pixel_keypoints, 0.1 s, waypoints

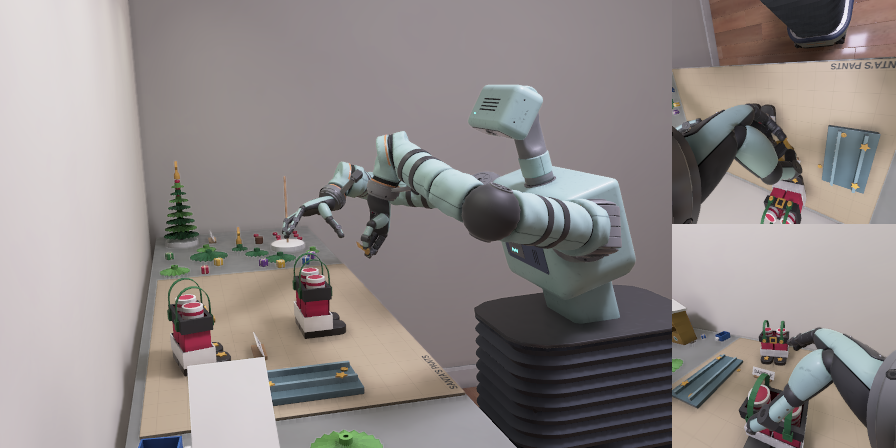R -48 24 1492, 9 80 -59, -98 -4 -21, 81, tips 13 -20 98, 18 98 100, 3 99 99. L 54 56 1316, -48 78 -40, -15 -52 -84, 9, tips 15 -23 91, 15 -52 92, 5 -36 61. Base. Camera 539, -3 -98 -20

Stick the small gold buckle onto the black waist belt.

R473454530496512521452510529t500500500i501503498m500500500 L560476523527532523529542517t500500500i500502500m500500500 B499501500
